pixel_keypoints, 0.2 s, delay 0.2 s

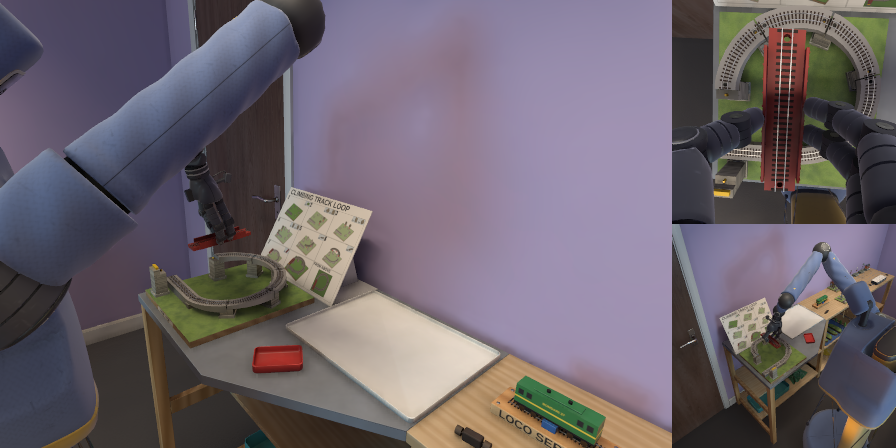R -332 25 1140, 16 86 49, 64 29 -71, 37, tips 0 -31 176, 15 28 178, -15 28 178. Camera 566, 2 -96 -29

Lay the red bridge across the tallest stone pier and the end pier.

R347465547356517533362523543t500516495i500487496m500488497
